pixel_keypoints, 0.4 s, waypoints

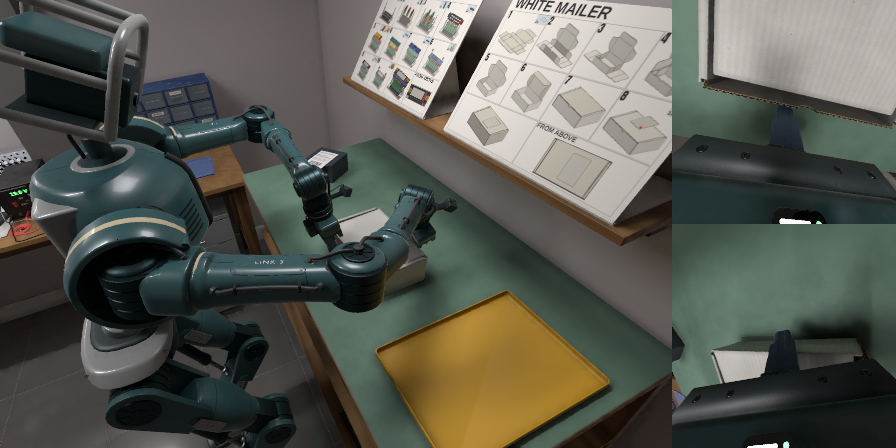R 201 35 972, 15 41 90, 46 78 -43, 0. L -9 63 961, 23 73 64, 42 52 -74, 0. Base. Camera 703, -8 -79 -61

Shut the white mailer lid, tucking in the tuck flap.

R571493495567515497573528493 L490480506502535505499529505 B500500500
